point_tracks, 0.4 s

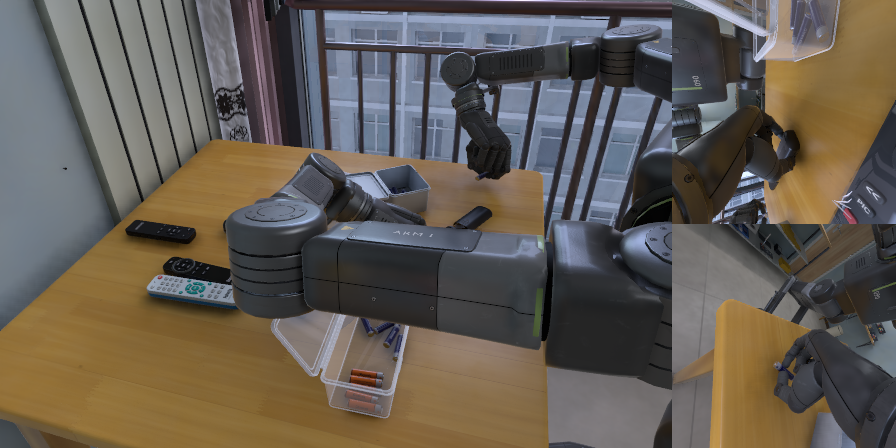R 305 -94 1073, -11 91 41, 61 39 -69, 0, tips 18 35 106, 19 56 108, 6 44 68, -10 41 60, -21 40 55. L 133 58 878, 50 34 79, -69 -39 61, 17, tips 13 -26 123, 14 -70 125, 7 -45 62, -10 -43 55, -22 -42 51. Base. Camera 573, -5 -82 -58
0: (496.3, 120.5, 1.024)
1: (478.6, 176.1, 1.080)
2: (486.3, 179.3, 1.066)
3: (0.018, 0.035, 0.106)
4: (0.019, 0.056, 0.108)
5: (0.006, 0.044, 0.068)
6: (-0.010, 0.041, 0.060)
7: (-0.021, 0.040, 0.055)
10: (382.9, 234.3, 0.783)
11: (404.9, 252.8, 0.889)
12: (421.9, 262.1, 0.867)
13: (0.013, -0.026, 0.123)
14: (0.014, -0.070, 0.125)
15: (0.007, -0.045, 0.062)
16: (-0.010, -0.043, 0.055)
17: (-0.022, -0.042, 0.051)
base: (0.000, 0.000, 0.000)

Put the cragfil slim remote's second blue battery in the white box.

0: (498.7, 101.4, 1.002)
1: (480.6, 159.3, 1.057)
2: (488.5, 162.3, 1.043)
3: (0.018, 0.038, 0.105)
4: (0.019, 0.055, 0.107)
10: (384.9, 236.6, 0.788)
11: (409.8, 256.5, 0.890)
12: (420.1, 262.2, 0.876)
13: (0.019, -0.064, 0.107)
14: (0.022, -0.029, 0.106)
15: (0.007, -0.044, 0.063)
